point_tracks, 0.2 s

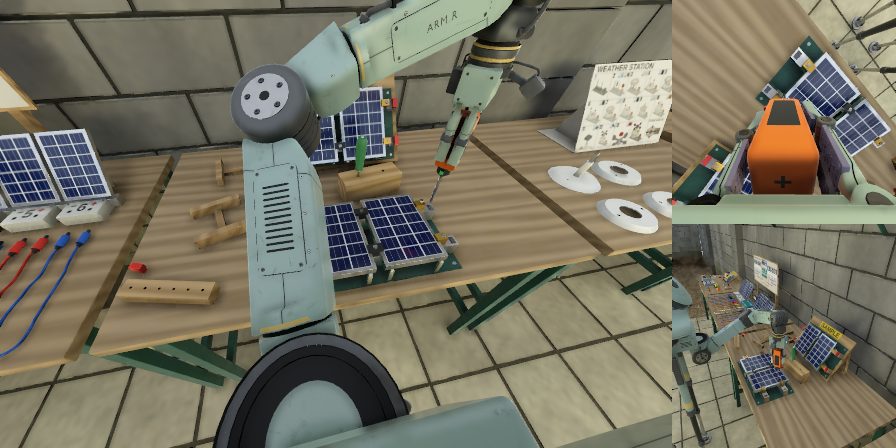R 240 -155 461, 1 66 75, -59 60 -53, 41. Base. Head -11 49. Camera 1340, 0 -66 -75
0: (479.6, 81.5, 0.371)
1: (456.3, 141.7, 0.477)
2: (446.9, 154.3, 0.445)
base: (0.000, 0.000, 0.000)
head: (-0.199, 0.849)

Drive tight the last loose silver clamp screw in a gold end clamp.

0: (467.2, 82.2, 0.396)
1: (447.0, 139.9, 0.500)
2: (438.7, 149.8, 0.473)
